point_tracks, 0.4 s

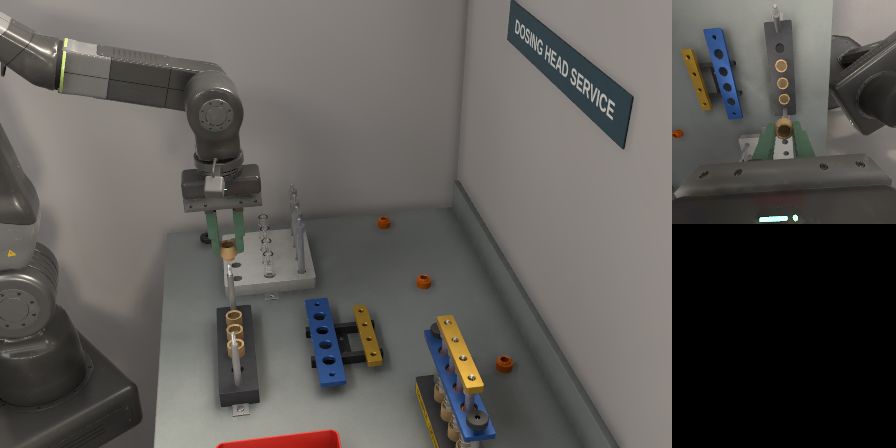R -163 30 1208, 2 85 52, -99 9 -12, 24. Camera 809, -2 -86 -51
0: (219.4, 172.3, 1.146)
1: (241.4, 241.7, 1.211)
2: (212.1, 244.5, 1.206)

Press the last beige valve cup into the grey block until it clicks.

0: (222.8, 228.4, 1.086)
1: (237.4, 299.7, 1.149)
2: (223.4, 301.1, 1.146)
